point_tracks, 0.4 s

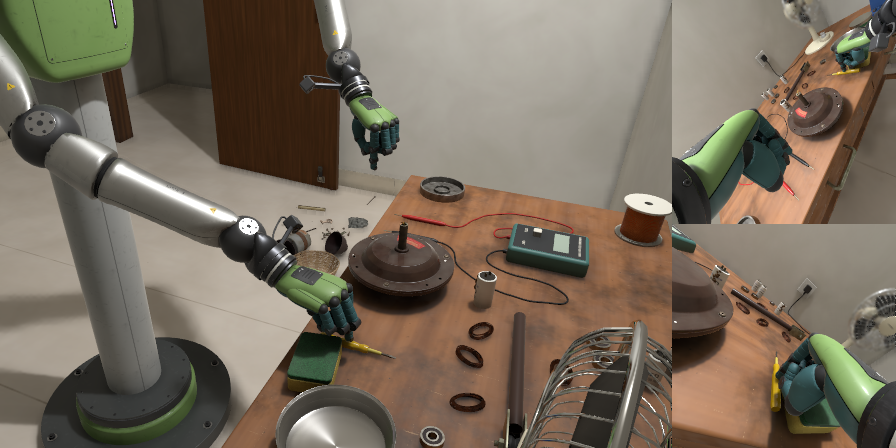R 17 175 847, 36 89 28, 80 -15 -58, 0, tips 21 44 81, 17 47 124, 6 44 74, -10 40 66, -22 38 60. L 78 -124 1103, 11 94 32, -52 -22 83, 0, tips 21 -44 80, 17 -48 125, 6 -44 75, -10 -40 66, -22 -38 60. Camera 1318, 1 -87 -50
0: (317.4, 268.1, 0.813)
1: (340.7, 334.1, 0.852)
2: (351.0, 333.8, 0.841)
3: (0.021, 0.044, 0.081)
4: (0.017, 0.047, 0.124)
5: (0.006, 0.044, 0.074)
6: (-0.010, 0.040, 0.066)
7: (-0.022, 0.038, 0.060)
10: (367.7, 103.5, 1.064)
11: (370.3, 162.1, 1.111)
12: (375.9, 163.4, 1.094)
13: (0.021, -0.044, 0.080)
14: (0.017, -0.048, 0.125)
15: (0.006, -0.044, 0.075)
16: (-0.010, -0.040, 0.066)
17: (-0.022, -0.038, 0.060)

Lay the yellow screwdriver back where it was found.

0: (321.4, 271.7, 0.807)
1: (344.6, 338.1, 0.846)
2: (355.1, 337.8, 0.835)
3: (0.022, 0.045, 0.081)
4: (0.017, 0.048, 0.125)
5: (0.006, 0.043, 0.074)
10: (367.8, 103.6, 1.064)
11: (370.3, 162.2, 1.111)
12: (375.9, 163.5, 1.094)
13: (0.022, -0.045, 0.081)
